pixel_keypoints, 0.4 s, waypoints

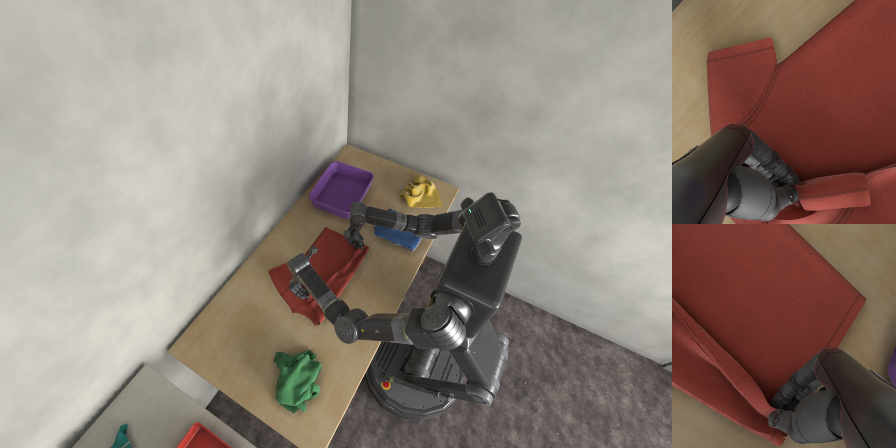R 110 106 1618, 50 72 48, -70 2 71, 0, tips 16 39 126, 21 54 126, 5 53 126, -12 47 122, -27 49 109. L -109 285 1485, 50 72 48, 71 -2 -71, 0, tips 14 -40 125, 22 -52 126, 4 -51 126, -12 -47 122, -28 -49 109. Base. Camera 1383, 0 -60 -80

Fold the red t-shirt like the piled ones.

R510504498525532496520531503t499489498i500513499m499513499r500517500l498518501 L458570498476599496471597502t501512499i500486500m500484500r499481500l499482501 B500500500
